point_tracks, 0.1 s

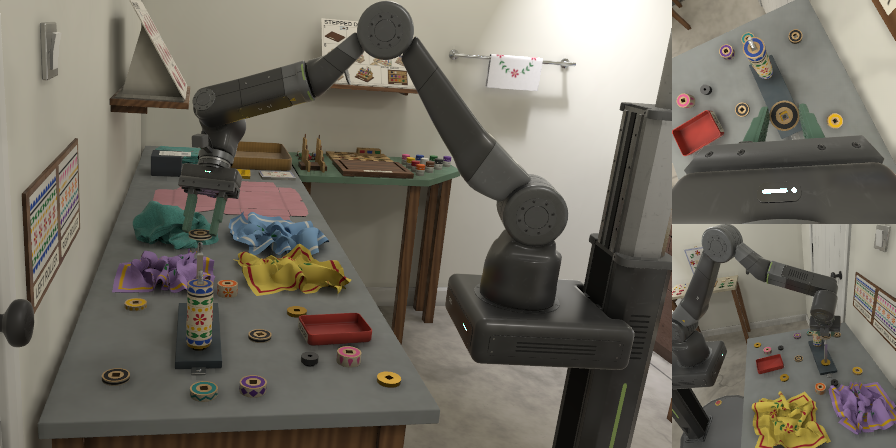R -260 8 1309, -15 95 -28, -98 -12 13, 43. Base. Camera 592, 8 -96 -28
0: (212.3, 169.2, 1.343)
1: (215.2, 229.0, 1.305)
2: (184.0, 225.0, 1.313)
base: (0.000, 0.000, 0.000)

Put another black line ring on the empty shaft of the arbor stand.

0: (212.3, 170.8, 1.344)
1: (212.7, 230.3, 1.307)
2: (186.5, 227.0, 1.314)
